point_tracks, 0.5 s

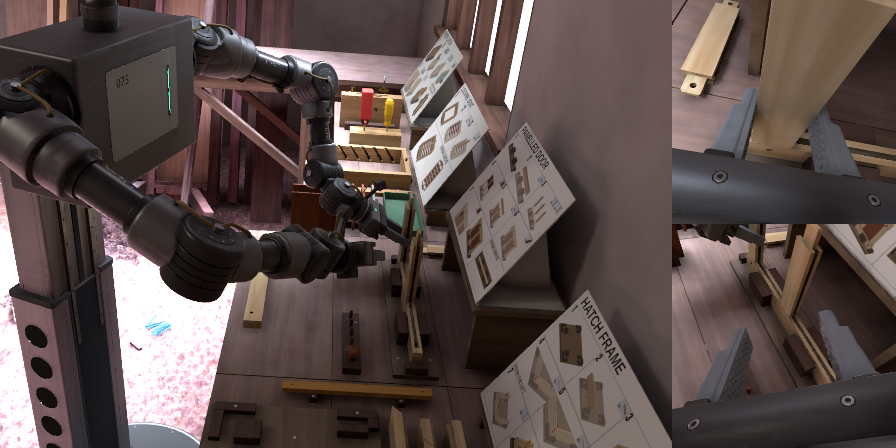R 64 69 1464, 45 7 89, 89 -10 -45, 56. L 176 34 1817, 83 49 27, 0 48 -87, 41. Base. Camera 1015, 7 -87 -49
0: (339.7, 254.2, 1.358)
1: (348.9, 257.5, 1.481)
2: (382.0, 254.6, 1.447)
10: (365.1, 213.0, 1.784)
11: (403.6, 241.9, 1.790)
12: (401.7, 230.2, 1.843)
base: (0.000, 0.000, 0.000)

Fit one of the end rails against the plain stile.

0: (339.9, 254.2, 1.358)
1: (349.0, 257.6, 1.482)
2: (382.2, 254.7, 1.448)
10: (365.2, 213.1, 1.785)
11: (403.8, 243.4, 1.785)
12: (401.5, 229.1, 1.850)
